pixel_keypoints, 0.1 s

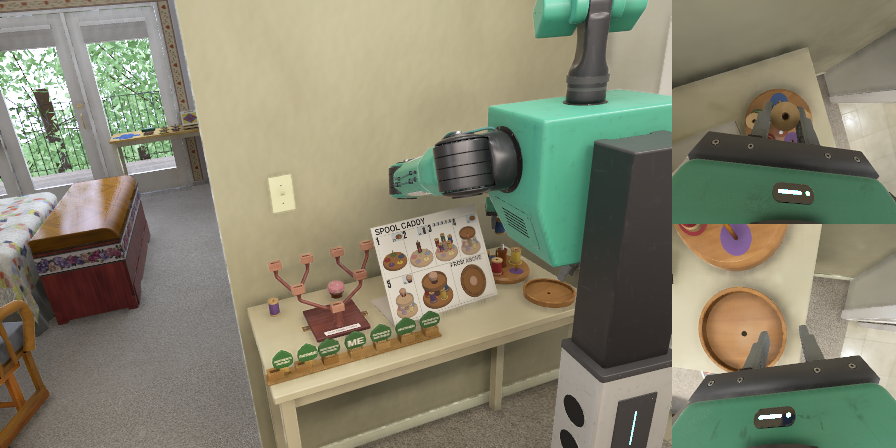R 737 161 1538, -11 77 63, 81 -29 50, 44. L 570 3 1669, 14 66 74, 98 -2 -18, 33. Base. Camera 849, -9 -92 -38

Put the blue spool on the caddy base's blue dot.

R744532500 L664478517663513518657513514 B500500500
